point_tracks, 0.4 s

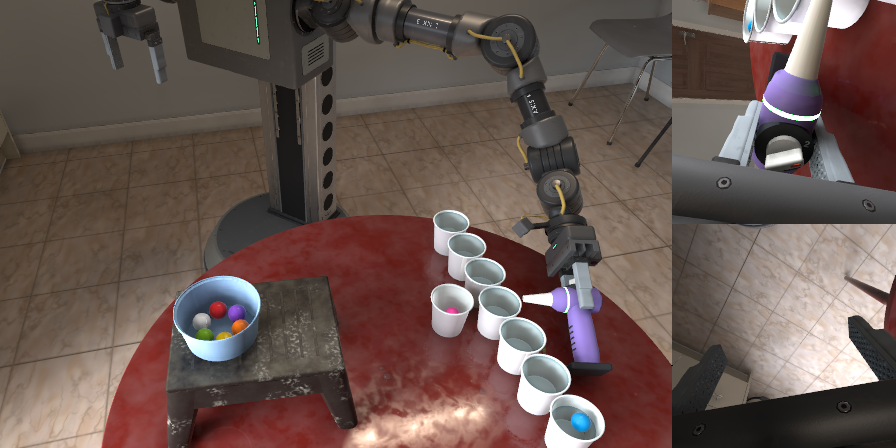R -381 -299 1037, 0 77 64, 85 34 -40, 110. L 397 133 873, -4 88 -47, 2 47 88, 39. Camera 734, 0 -77 -64
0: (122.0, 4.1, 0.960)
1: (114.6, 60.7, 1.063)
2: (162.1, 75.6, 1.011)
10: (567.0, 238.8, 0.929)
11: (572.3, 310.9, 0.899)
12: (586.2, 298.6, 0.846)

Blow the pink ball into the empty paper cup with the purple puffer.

0: (121.9, 3.9, 0.960)
1: (114.5, 60.6, 1.063)
2: (162.0, 75.5, 1.011)
10: (586.9, 223.6, 0.901)
11: (592.6, 296.5, 0.873)
12: (603.5, 289.9, 0.837)
